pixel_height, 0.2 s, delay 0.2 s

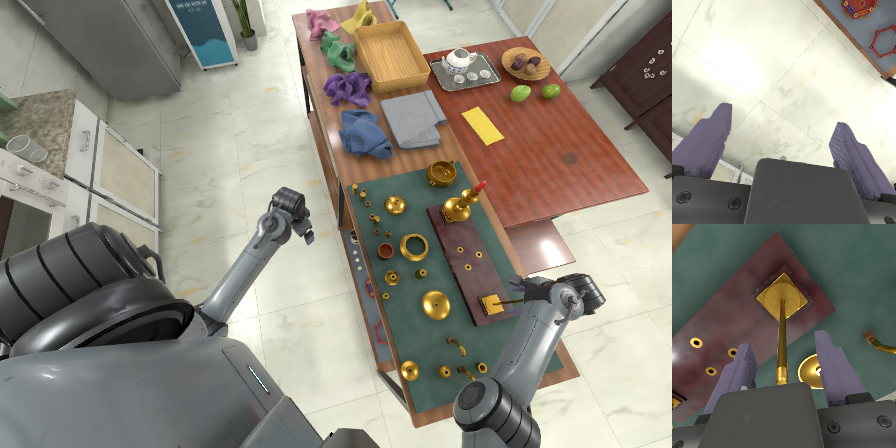R 533 791 68, 0 100 0, -27 0 -96, 57. L -122 812 296, 0 100 0, 70 0 -72, 94. Base. Camera 977, 0 93 37, 100 0 0

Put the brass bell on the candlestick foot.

R487293185507485495518 L299229165 B500500500
